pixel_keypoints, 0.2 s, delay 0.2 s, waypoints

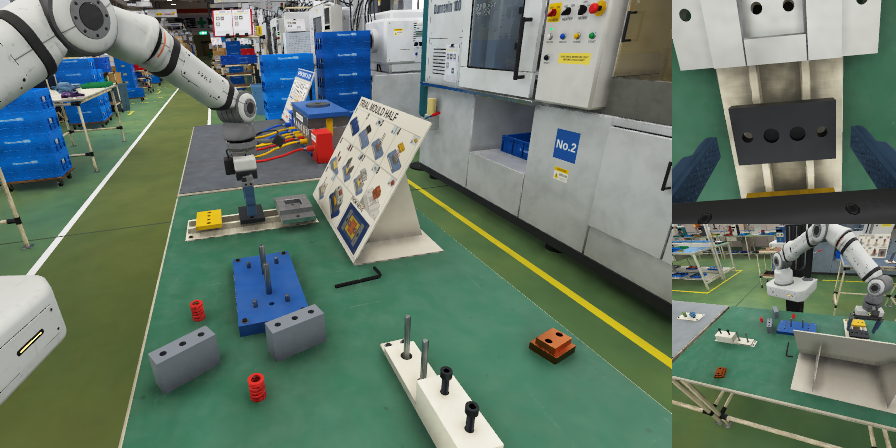R -209 -54 1010, 5 91 41, 26 38 -89, 110. Base. Camera 405, -4 -91 -40

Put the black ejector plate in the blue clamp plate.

R408407509 B499500500
